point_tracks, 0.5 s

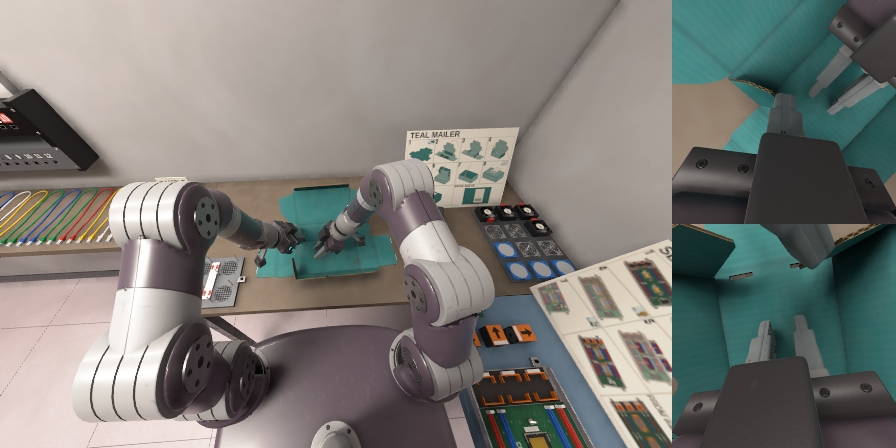R -61 97 783, -54 57 62, -12 -78 61, 24. L -122 49 752, 38 10 92, 65 67 -35, 0. Base. Head -5 52. Camera 1547, 0 -62 -79
0: (336.4, 232.3, 0.709)
1: (318.1, 256.3, 0.770)
2: (317.2, 245.5, 0.797)
10: (276.4, 235.7, 0.642)
11: (300.4, 239.6, 0.749)
12: (296.9, 235.4, 0.756)
base: (0.000, 0.000, 0.000)
head: (-0.086, 0.907)

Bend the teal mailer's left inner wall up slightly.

0: (335.9, 234.4, 0.715)
1: (318.0, 258.5, 0.775)
2: (317.1, 247.5, 0.803)
10: (260.4, 237.7, 0.612)
11: (284.5, 243.0, 0.722)
12: (280.1, 239.6, 0.729)
